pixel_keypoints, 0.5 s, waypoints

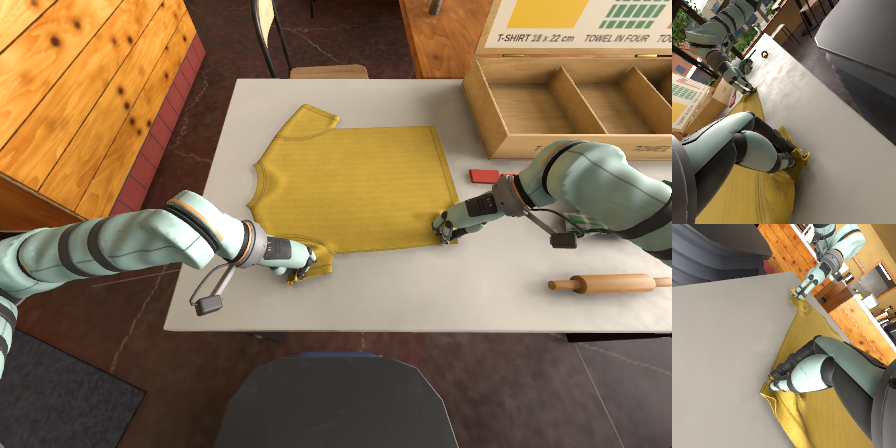R 213 23 481, 0 47 88, -100 -2 1, 0, tips 13 33 106, 19 45 106, 4 46 106. L -70 85 450, 0 47 88, -98 16 -9, 0, tips 10 -35 104, 18 -43 106, 3 -47 105. Base. Head 0 46. Camera 1212, 0 -46 -89

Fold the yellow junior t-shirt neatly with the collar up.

R642462499616515496606515497t504535482i497477488m500487493 L447523489453567490465564490t507470484i498521489m502510495 B500500500
